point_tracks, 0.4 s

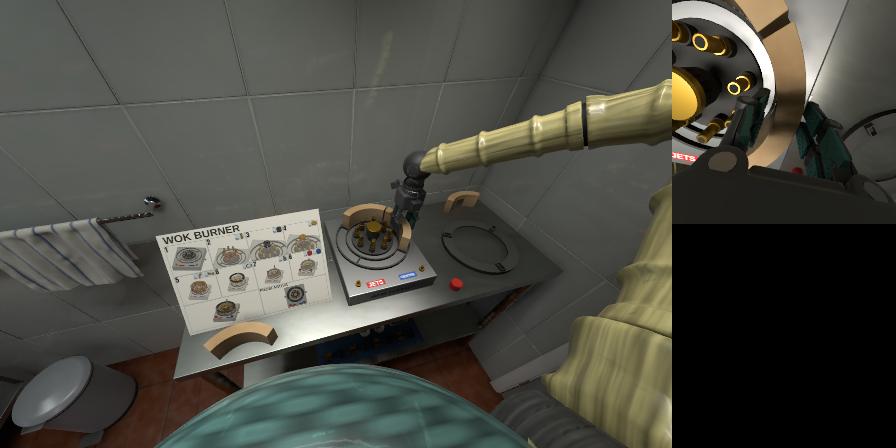R 241 -4 816, 0 72 69, 97 -17 18, 47. Base. Camera 680, 0 -72 -69
0: (408.9, 195.3, 0.733)
1: (393.0, 223.5, 0.810)
2: (409.7, 220.4, 0.822)
base: (0.000, 0.000, 0.000)

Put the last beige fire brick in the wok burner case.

0: (409.9, 193.2, 0.726)
1: (393.0, 222.0, 0.802)
2: (411.1, 218.6, 0.815)
